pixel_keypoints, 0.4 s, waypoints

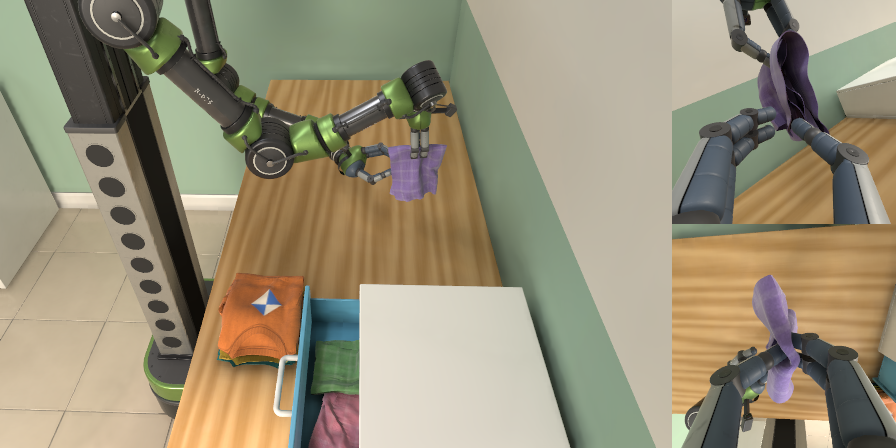R 197 -177 1246, 10 69 72, 2 72 -70, 0, tips 0 -4 141, 12 8 145, -12 8 145. L 144 -152 1341, 83 16 -54, -33 92 -23, 17, tips 0 17 145, 12 -17 146, -12 -17 146. Base. Camera 1765, -1 -74 -67

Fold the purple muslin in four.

R581327500t500512493i500488494m500487493 L523407491559425490565402491t500502501i500500500m500500500 B500500500
